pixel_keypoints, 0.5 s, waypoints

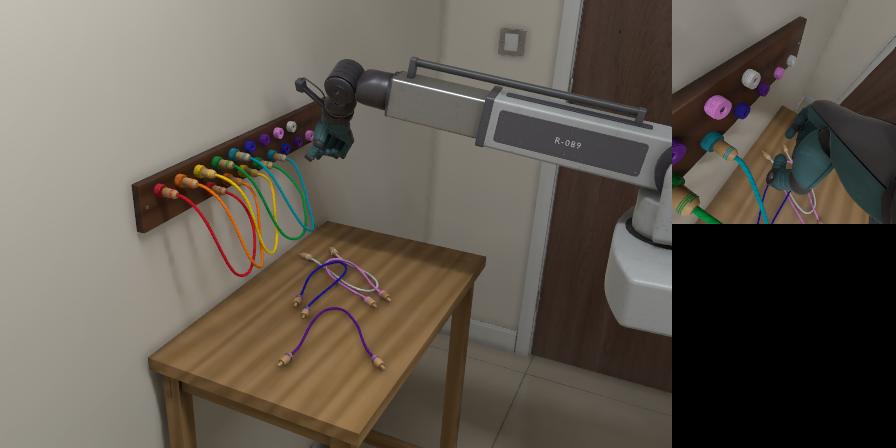R -49 -138 1552, -45 84 30, 32 -16 94, 12, tips 17 26 104, 17 70 106, 6 36 87, -8 32 78, -18 32 70. Base. Camera 784, 1 -91 -42

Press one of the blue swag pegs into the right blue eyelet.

R520381497500458487498456483t499500500i500500499m500500500r500500499l501500500 B500500500
